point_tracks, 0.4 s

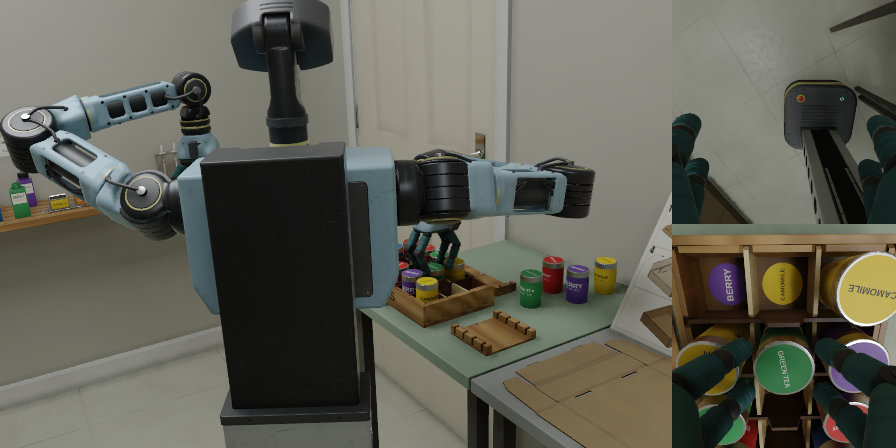R 216 88 1466, 6 95 30, -89 19 -42, 43, tips 19 -29 131, 19 30 131, -19 30 131, -19 -30 131. L -271 -57 1366, 7 95 31, 100 -5 -6, 112, tips 19 66 131, 19 -66 131, -19 -66 131, -19 66 131. Base. Camera 649, -7 -95 -31
0: (431.5, 210.8, 1.430)
1: (443.8, 259.6, 1.479)
2: (420.5, 265.6, 1.452)
3: (0.019, -0.029, 0.131)
4: (0.019, 0.030, 0.131)
5: (-0.019, 0.030, 0.131)
6: (-0.019, -0.030, 0.131)
10: (196.5, 138.3, 1.329)
11: (235.5, 193.9, 1.362)
12: (173.0, 197.2, 1.370)
13: (0.019, 0.066, 0.131)
14: (0.019, -0.066, 0.131)
15: (-0.019, -0.066, 0.131)
16: (-0.019, 0.066, 0.131)
base: (0.000, 0.000, 0.000)

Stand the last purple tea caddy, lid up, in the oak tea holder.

0: (433.9, 203.8, 1.424)
1: (446.4, 253.0, 1.473)
2: (422.8, 259.0, 1.446)
10: (196.6, 138.3, 1.329)
11: (235.6, 193.9, 1.362)
12: (173.0, 197.2, 1.370)
